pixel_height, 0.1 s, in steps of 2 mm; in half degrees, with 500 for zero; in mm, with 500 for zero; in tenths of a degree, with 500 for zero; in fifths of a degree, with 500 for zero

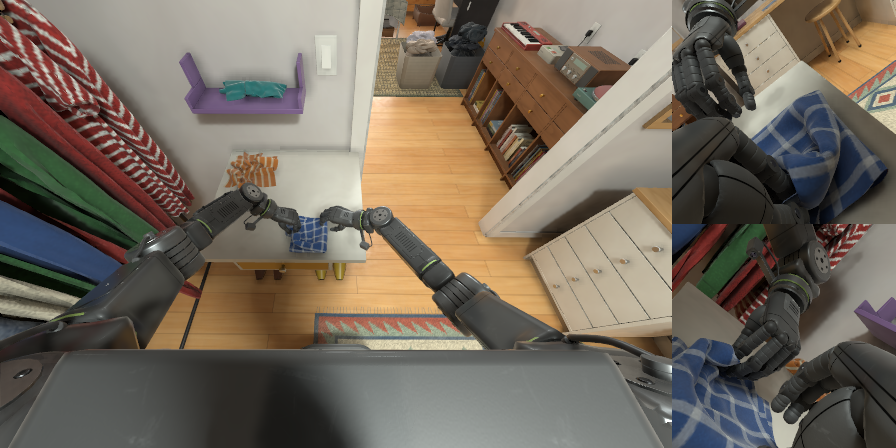R -27 652 407, -47 86 17, -81 -50 30, 26, tips 13 20 104, 17 59 105, 4 59 105, -10 59 102, -23 61 92. L -148 683 399, 11 99 -10, -99 11 -3, 0, tips 13 -32 105, 18 -42 105, 4 -40 106, -10 -38 102, -24 -40 92. Base. Head 0 57. Camera 1528, 0 84 54, 100 0 0

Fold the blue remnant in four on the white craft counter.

R327225438500500500501t500500500i500500500m500500500r500500500l500500500 L291232423504499504500t501485495i499508497m499505498r500500500l500499500 B500500500
